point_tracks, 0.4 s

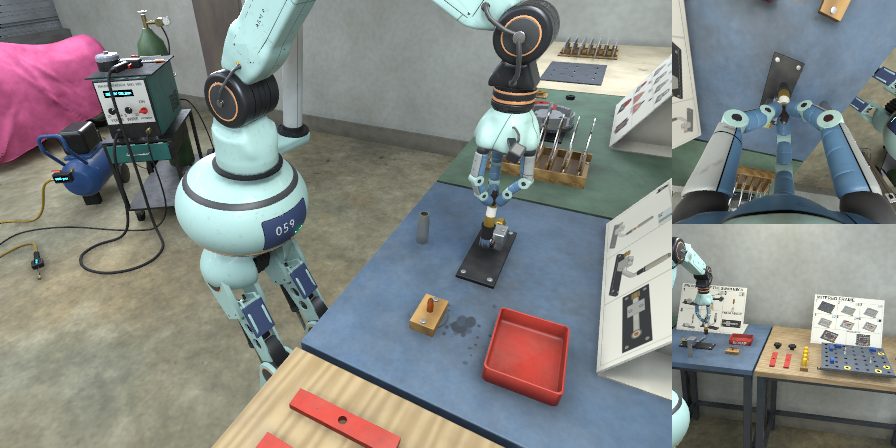R 265 -48 693, 4 83 55, -74 -34 57, 6, tips 0 -11 147, 10 5 148, -9 5 147. Base. Camera 518, -4 -83 -55
0: (507.0, 125.2, 0.627)
1: (501.0, 196.8, 0.685)
2: (486.0, 192.1, 0.700)
3: (0.000, -0.011, 0.147)
4: (0.010, 0.005, 0.148)
5: (-0.009, 0.005, 0.147)
base: (0.000, 0.000, 0.000)

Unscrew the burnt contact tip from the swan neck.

0: (507.1, 125.3, 0.626)
1: (502.1, 199.8, 0.677)
2: (485.2, 189.4, 0.708)
3: (0.000, -0.018, 0.146)
4: (0.015, 0.009, 0.147)
5: (-0.014, 0.008, 0.146)
